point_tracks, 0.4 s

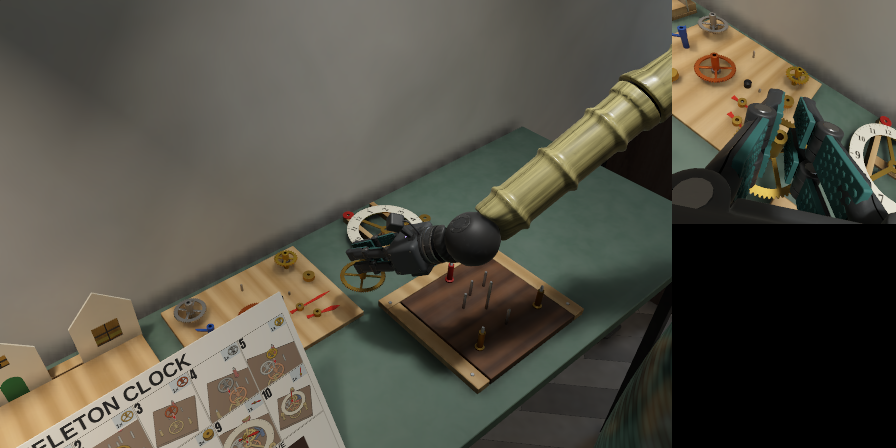R 50 60 1122, -72 16 67, 49 -57 66, 12. Base. Camera 918, -3 -77 -64
0: (414.9, 247.0, 1.042)
1: (357.8, 260.8, 1.112)
2: (366.0, 250.2, 1.133)
base: (0.000, 0.000, 0.000)

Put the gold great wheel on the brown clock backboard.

0: (476.4, 249.9, 1.018)
1: (414.9, 262.6, 1.090)
2: (421.0, 253.6, 1.108)
